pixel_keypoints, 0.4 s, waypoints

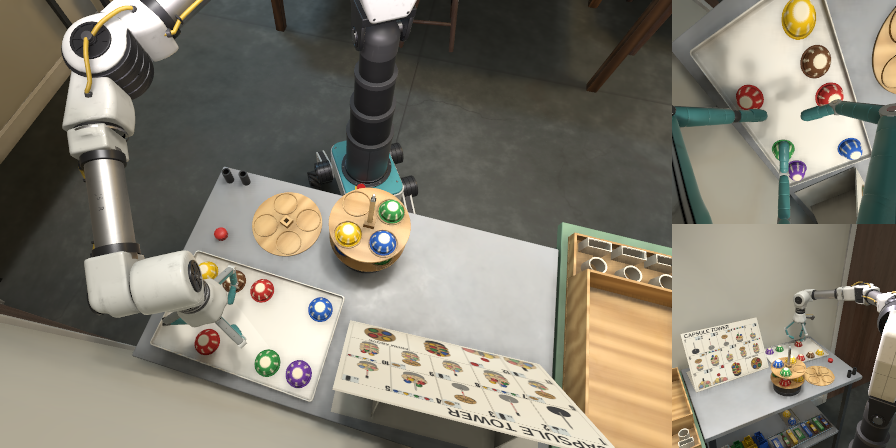R -230 200 796, 1 41 91, 97 -23 9, 50, tips 0 -31 170, 27 16 170, -27 15 170. Base. Camera 879, -1 -41 -91

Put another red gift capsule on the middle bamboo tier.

R346660531350679526384666527t500500500i500500500m500500500
